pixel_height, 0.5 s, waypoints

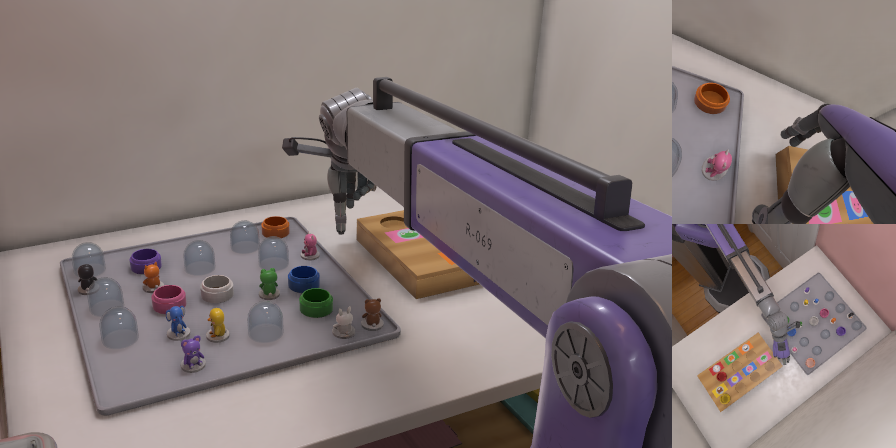R 13 521 1124, 0 100 0, 8 0 100, 81, tips 15 -1 122, 24 95 122, 6 96 123, -9 31 78, -18 32 70. Base. Camera 605, 0 43 90, 100 0 0

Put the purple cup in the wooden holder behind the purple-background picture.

R223218086500500501501t500499500i500500500m500500500r500499499l500500500 B500500500
